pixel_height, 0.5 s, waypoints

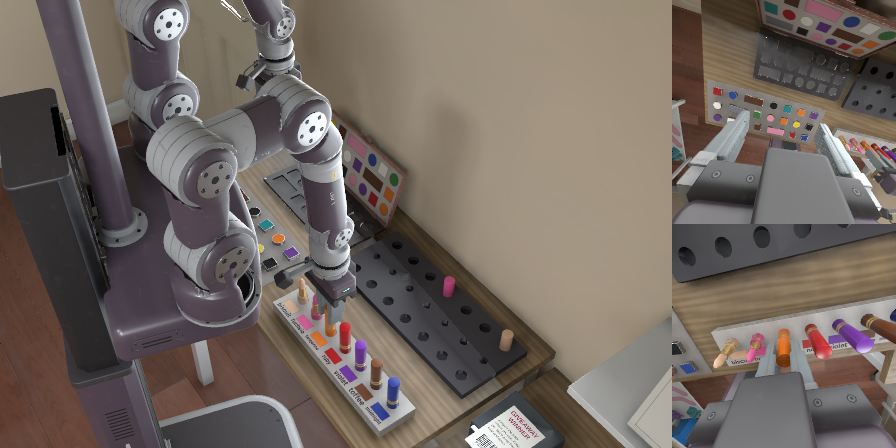R -18 1174 941, -1 100 0, 57 0 -82, 20. L -118 1006 1310, 1 100 0, 64 0 -77, 94. Base. Camera 1260, 0 71 71, 100 1 0

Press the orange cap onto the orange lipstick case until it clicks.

R329313081500500500480 L280116254
